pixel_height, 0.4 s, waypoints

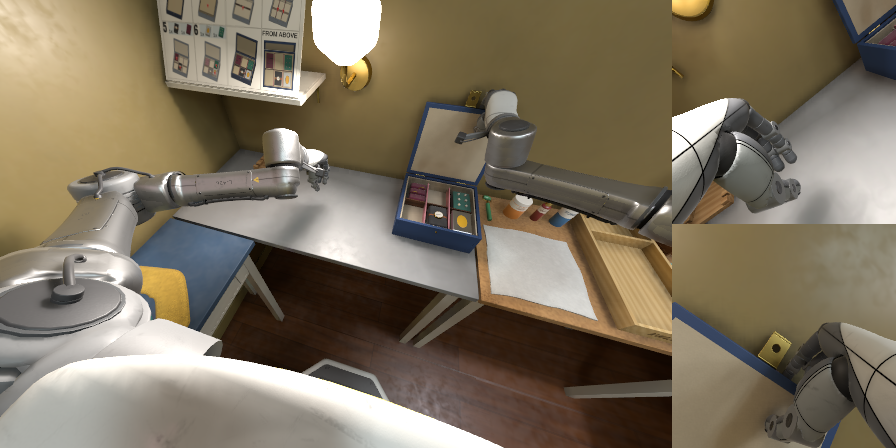R 414 311 643, 23 66 72, 20 -75 63, 27, tips 14 21 134, 16 82 136, 7 47 80, -11 44 72. L -52 470 541, 4 99 9, -39 10 -92, 17, tips 16 -34 134, 26 -67 136, 7 -67 135, -11 -43 71. Base. Camera 604, 0 78 63, 100 0 0

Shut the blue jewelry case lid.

R480120293499500500502t500500500i500503500m500500500r501500500 L319182133500500500501t500501500r500500500 B500500500
